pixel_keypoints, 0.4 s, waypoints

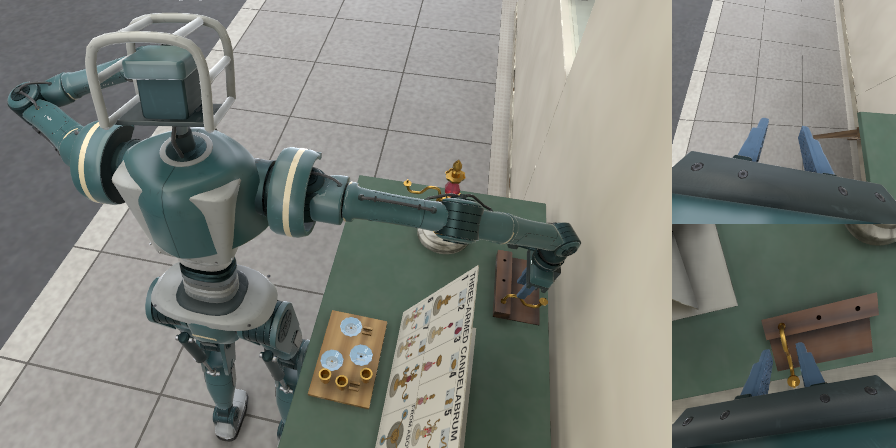R 472 161 1368, -16 61 78, 24 -74 63, 34. L -403 -362 1492, 23 11 97, 93 27 -26, 43. Base. Camera 1254, -2 -65 -76

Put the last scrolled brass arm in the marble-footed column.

R699571529678621527678596527 L331279500 B500500500
